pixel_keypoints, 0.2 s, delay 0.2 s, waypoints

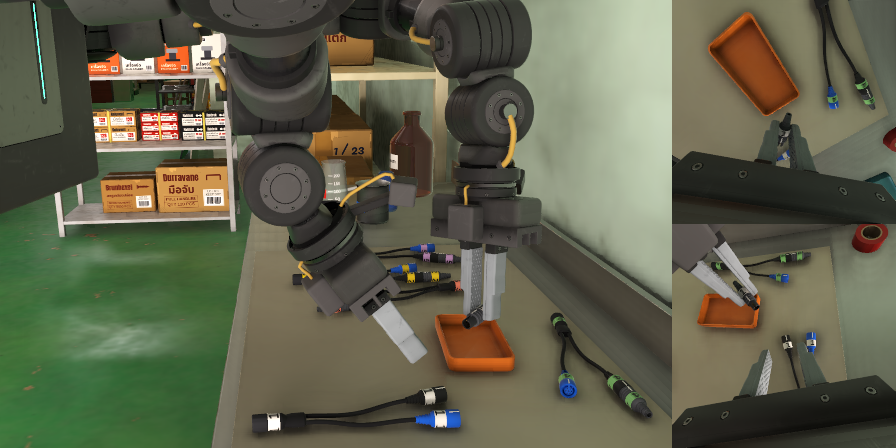R 68 114 698, 57 74 35, 26 25 -93, 36. L 159 89 761, 0 99 13, 68 10 -72, 15. Camera 367, -1 -97 -26

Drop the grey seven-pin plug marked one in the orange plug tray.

R473479463534598478558640449 L613455561644603568628607546
